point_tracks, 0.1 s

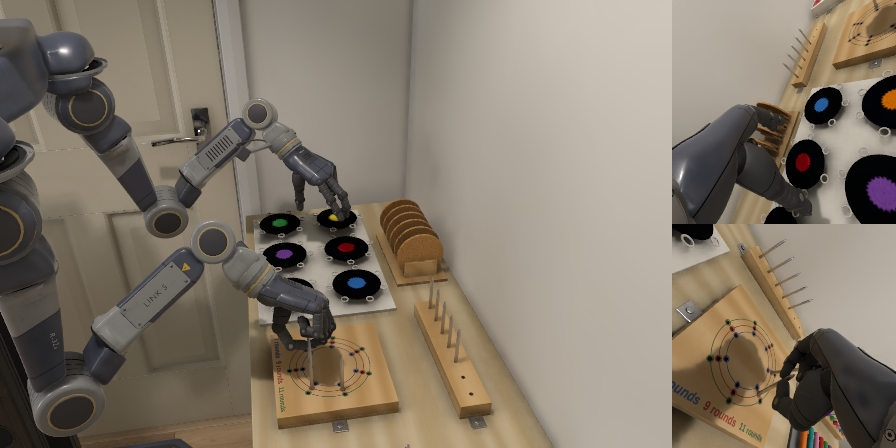R -38 203 886, 18 97 14, 98 -19 11, 0, tips 17 36 106, 19 52 108, 7 45 66, -10 41 60, -22 41 54. L -33 -31 1192, 21 84 51, -79 -16 59, 96, tips 15 12 123, 23 -106 124, 6 -106 125, -10 -40 66, -21 -39 60. Base. Camera 704, -3 -86 -50
0: (297.0, 277.9, 0.869)
1: (305.0, 351.5, 0.884)
2: (317.3, 348.7, 0.887)
3: (0.017, 0.036, 0.106)
4: (0.019, 0.052, 0.108)
5: (0.007, 0.045, 0.066)
6: (-0.010, 0.041, 0.060)
7: (-0.022, 0.041, 0.054)
10: (306.2, 158.8, 1.131)
11: (299.4, 205.1, 1.226)
12: (341.2, 212.7, 1.157)
13: (0.015, 0.012, 0.123)
14: (0.023, -0.106, 0.124)
15: (0.006, -0.106, 0.125)
16: (-0.010, -0.040, 0.066)
17: (-0.021, -0.039, 0.060)
base: (0.000, 0.000, 0.000)

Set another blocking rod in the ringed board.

0: (297.7, 283.8, 0.847)
1: (305.0, 355.3, 0.877)
2: (317.5, 352.6, 0.879)
3: (0.017, 0.039, 0.105)
4: (0.020, 0.049, 0.106)
7: (-0.021, 0.041, 0.053)
10: (306.3, 158.9, 1.131)
11: (299.5, 205.1, 1.226)
12: (341.3, 212.7, 1.157)
16: (-0.010, -0.039, 0.067)
